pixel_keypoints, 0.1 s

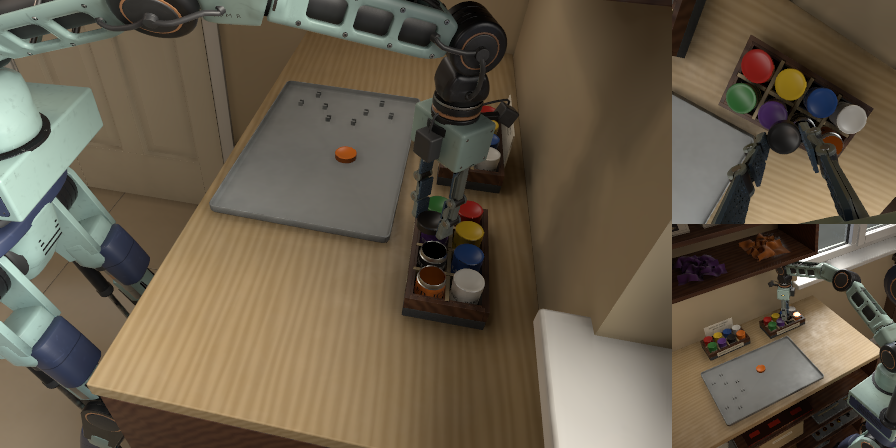R 151 -14 782, -2 72 69, 54 59 -60, 45. Base. Camera 637, 3 -73 -69

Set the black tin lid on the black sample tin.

R614417484588495482613527488 B500500500
